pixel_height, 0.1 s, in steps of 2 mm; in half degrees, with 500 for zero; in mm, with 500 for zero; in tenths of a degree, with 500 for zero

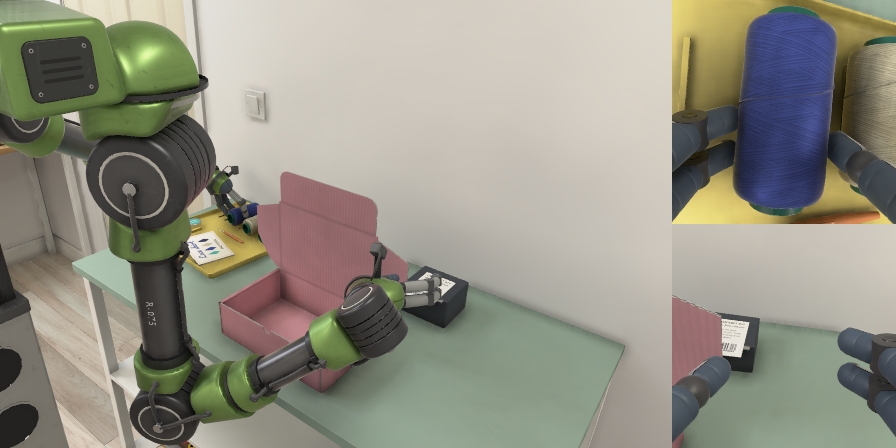R 143 500 775, 63 24 74, 77 -24 -58, 64, tips 0 -41 145, 12 40 147, -12 40 147. L -285 710 1472, 46 89 4, 67 -31 -68, 48, tips 0 32 145, 12 -33 146, -12 -33 146. Base. Camera 1553, 1 45 89, 100 -2 0

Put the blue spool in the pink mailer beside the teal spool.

R412281526500500500501t500500500i500501500m500501500 L235206436501499500485t500487497i500511498m500511498 B500500500
